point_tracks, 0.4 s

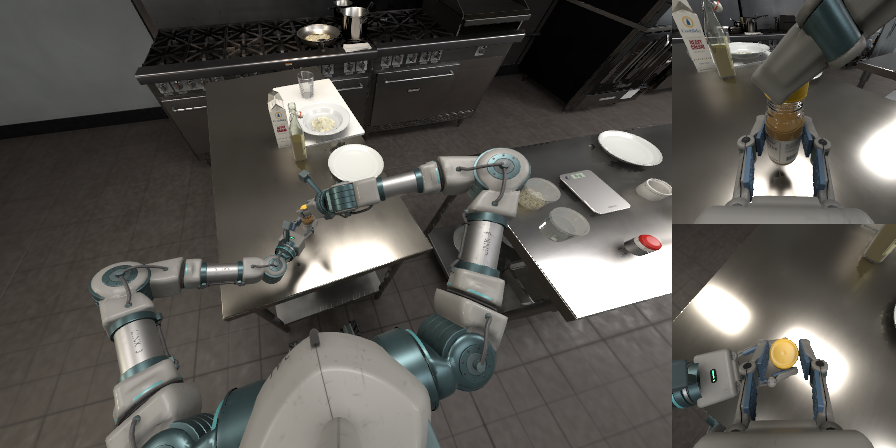R -97 -51 726, -54 6 84, 61 -67 43, 38. L -98 -10 789, 38 -65 66, 92 33 -20, 41. Base. Head -18 58. Camera 751, 0 -53 -85
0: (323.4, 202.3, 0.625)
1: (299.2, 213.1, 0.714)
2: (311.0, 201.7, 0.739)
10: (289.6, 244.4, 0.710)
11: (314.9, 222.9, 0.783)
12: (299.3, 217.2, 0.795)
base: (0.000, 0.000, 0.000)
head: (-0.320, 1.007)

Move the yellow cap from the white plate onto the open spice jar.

0: (323.4, 202.9, 0.628)
1: (300.4, 212.5, 0.719)
2: (310.0, 203.3, 0.740)
10: (289.6, 244.3, 0.710)
11: (313.5, 222.3, 0.783)
12: (300.8, 217.7, 0.794)
